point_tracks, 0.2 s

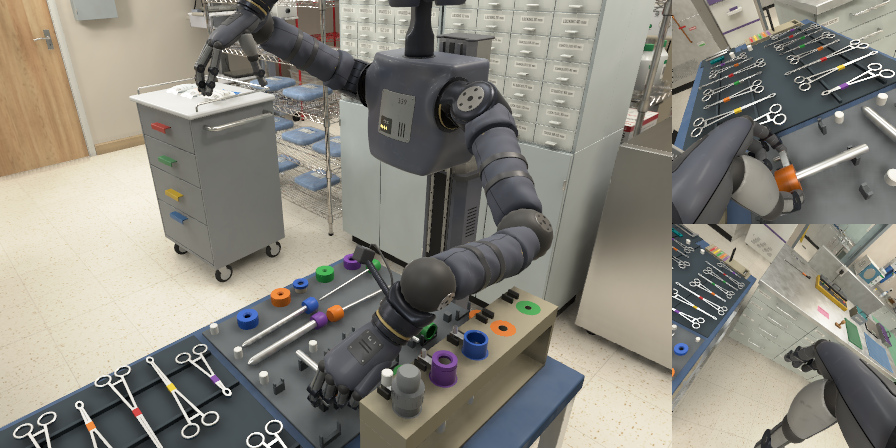R -197 -273 959, 3 89 46, -83 28 -49, 96, tips 15 -12 123, 21 106 124, 4 106 125, -13 107 122, -28 104 102. L -3 246 730, -20 72 66, 75 -33 58, 31, tips 15 -16 124, 16 -79 126, 6 -44 69, -10 -40 61, -21 -40 55. Base. Camera 590, -3 -89 -46
0: (226.5, 18.0, 0.903)
1: (261.1, 79.9, 0.987)
2: (206.4, 88.4, 0.931)
3: (0.015, -0.012, 0.123)
4: (0.021, 0.106, 0.124)
5: (0.004, 0.106, 0.125)
6: (-0.013, 0.107, 0.122)
7: (-0.028, 0.104, 0.102)
10: (350.5, 343.0, 0.650)
11: (345.2, 379.0, 0.744)
12: (319.9, 396.8, 0.715)
13: (0.015, -0.016, 0.124)
14: (0.016, -0.079, 0.126)
15: (0.006, -0.044, 0.069)
16: (-0.010, -0.040, 0.061)
17: (-0.021, -0.040, 0.055)
base: (0.000, 0.000, 0.000)

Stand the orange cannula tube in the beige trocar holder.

0: (226.6, 17.9, 0.904)
1: (261.2, 79.9, 0.987)
2: (206.5, 88.4, 0.931)
10: (350.9, 339.0, 0.648)
11: (341.8, 379.0, 0.737)
12: (323.8, 391.1, 0.717)
13: (0.016, -0.040, 0.119)
14: (0.018, -0.055, 0.121)
15: (0.006, -0.044, 0.067)
16: (-0.010, -0.040, 0.060)
17: (-0.020, -0.039, 0.054)
